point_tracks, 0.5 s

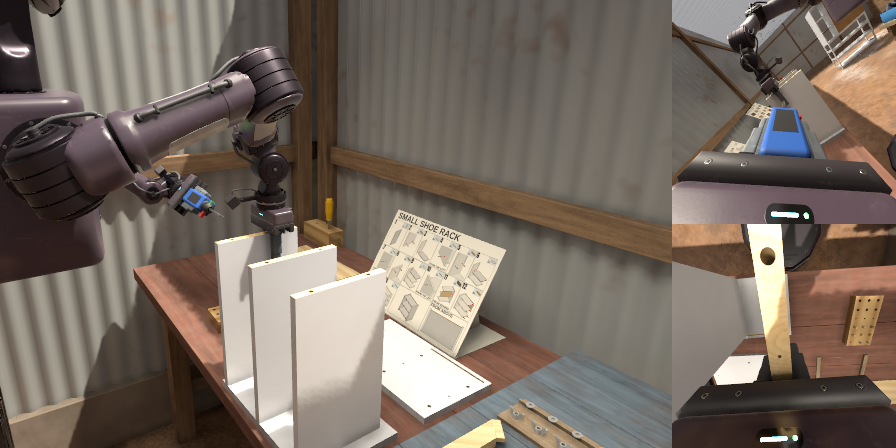R -140 76 1114, 0 95 31, -59 -25 77, 16. L -366 -57 1345, 58 27 -77, -58 80 -17, 42. Base. Camera 711, 1 -95 -31
0: (270.1, 205.5, 1.077)
1: (276.2, 259.7, 1.100)
2: (268.3, 254.8, 1.128)
10: (183.6, 192.0, 1.437)
11: (191.9, 210.9, 1.339)
12: (206.3, 192.8, 1.350)
base: (0.000, 0.000, 0.000)

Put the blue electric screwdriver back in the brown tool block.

0: (270.0, 198.1, 1.070)
1: (278.4, 254.1, 1.086)
2: (266.0, 246.6, 1.129)
10: (187.6, 191.7, 1.436)
11: (198.1, 208.1, 1.339)
12: (210.9, 193.7, 1.351)
